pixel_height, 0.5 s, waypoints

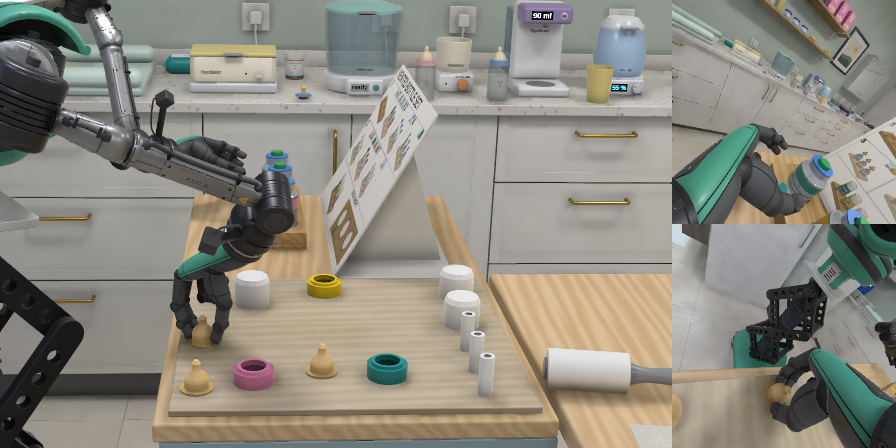R -163 614 1378, 1 100 0, -84 0 55, 23, tips 15 26 124, 24 65 125, 6 64 125, -10 40 63, -21 39 57. L -167 552 1987, 93 36 9, 10 1 -100, 66, tips 15 -6 124, 24 -87 126, 6 -87 125, -10 -40 66, -22 -39 60. Base. Camera 642, 1 32 95, 100 -2 0

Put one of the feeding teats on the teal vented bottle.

R209271092500503501485t501512497i499494499m500496499r500500495l500501497 L237163089500500500501t500500500i500500500m500500500r500500500l500500500 B500500500
